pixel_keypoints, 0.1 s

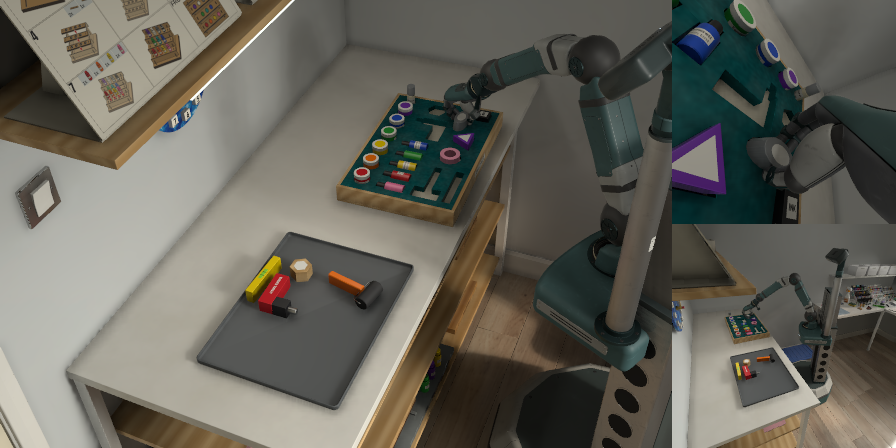R 330 -280 2222, 21 55 81, -75 -44 50, 31, tips 15 24 124, 21 68 125, 3 70 125. Base. Camera 1338, -6 -75 -66

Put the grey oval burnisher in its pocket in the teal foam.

R619294500629344501617336498t500506499i500496499m500496499 B500500500
